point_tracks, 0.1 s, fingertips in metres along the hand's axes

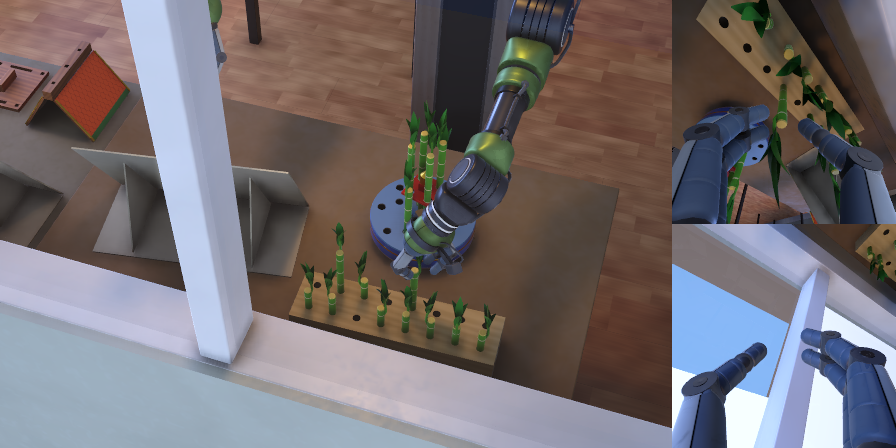R -239 -231 1587, -13 98 18, 94 7 35, 34, tips 0 -26 146, 12 25 147, -12 25 147. L 148 77 1756, -6 52 85, -90 35 -27, 29, tips 0 23 146, 12 -23 146, -12 -22 147. Base. Camera 1602, -2 -65 -76
0: (192.7, 1.1, 1.566)
1: (167.6, 75.8, 1.578)
2: (201.2, 79.7, 1.596)
3 thumb: (0.000, -0.026, 0.146)
4 index: (0.012, 0.025, 0.147)
5 middle: (-0.012, 0.025, 0.147)
10: (428.7, 232.1, 1.654)
11: (407.2, 272.0, 1.750)
12: (431.3, 262.0, 1.763)
13 thumb: (0.000, 0.023, 0.146)
14 index: (0.012, -0.023, 0.146)
15 middle: (-0.012, -0.022, 0.147)
base: (0.000, 0.000, 0.000)

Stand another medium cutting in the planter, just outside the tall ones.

0: (192.7, 1.1, 1.566)
1: (167.6, 75.7, 1.578)
2: (201.3, 79.7, 1.596)
10: (423.9, 235.3, 1.681)
11: (403.6, 274.4, 1.777)
12: (426.0, 265.1, 1.789)
13 thumb: (0.000, 0.020, 0.146)
14 index: (0.012, -0.021, 0.146)
15 middle: (-0.012, -0.020, 0.147)
